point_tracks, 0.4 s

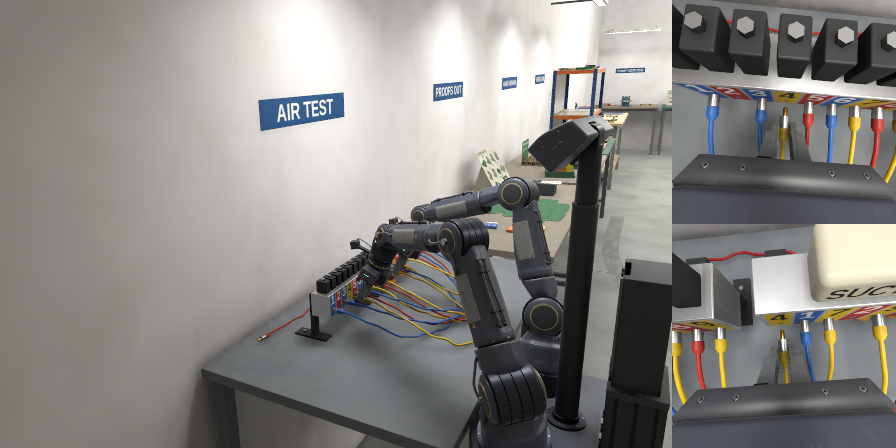R 209 156 1763, -33 83 46, 51 -25 82, 13. L 79 219 1556, -34 82 46, 51 -25 82, 13. Base. Camera 746, -4 -96 -27
0: (410.4, 240.3, 1.708)
1: (394.4, 270.6, 1.749)
2: (398.4, 267.4, 1.777)
10: (376.3, 264.5, 1.501)
11: (363.9, 294.0, 1.570)
12: (358.7, 298.0, 1.542)
base: (0.000, 0.000, 0.000)

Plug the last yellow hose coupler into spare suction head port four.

0: (403.9, 238.7, 1.717)
1: (391.3, 269.5, 1.761)
2: (393.8, 267.6, 1.777)
10: (371.5, 263.6, 1.507)
11: (359.0, 294.0, 1.570)
12: (355.8, 296.5, 1.554)
